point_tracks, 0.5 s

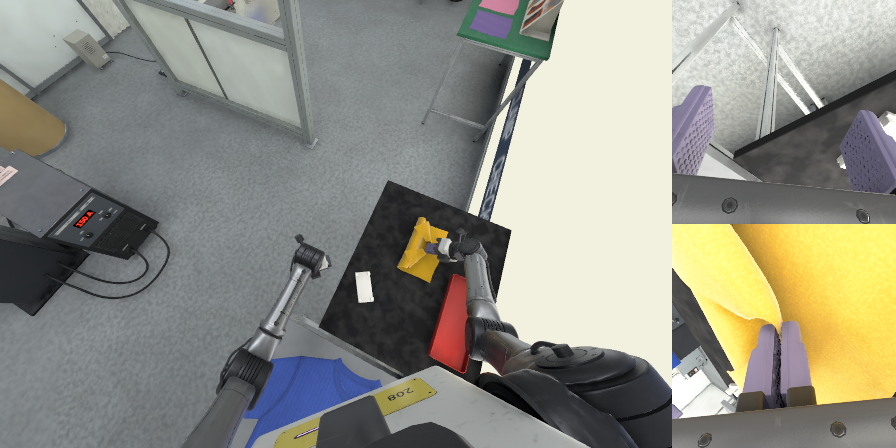R 394 104 945, -53 2 85, 70 57 43, 3. L -80 165 835, 0 36 93, 95 -29 11, 94. Base. Camera 954, 0 -36 -93
0: (456.8, 249.9, 0.843)
1: (427.1, 246.3, 0.940)
2: (429.9, 249.1, 0.949)
10: (310.3, 260.6, 0.723)
11: (328.2, 262.4, 0.842)
12: (298.8, 272.1, 0.829)
base: (0.000, 0.000, 0.000)

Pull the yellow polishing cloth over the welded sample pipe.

0: (453.0, 251.0, 0.865)
1: (423.2, 245.9, 0.955)
2: (425.9, 248.9, 0.967)
10: (310.2, 260.5, 0.723)
11: (328.1, 262.4, 0.842)
12: (298.8, 272.0, 0.829)
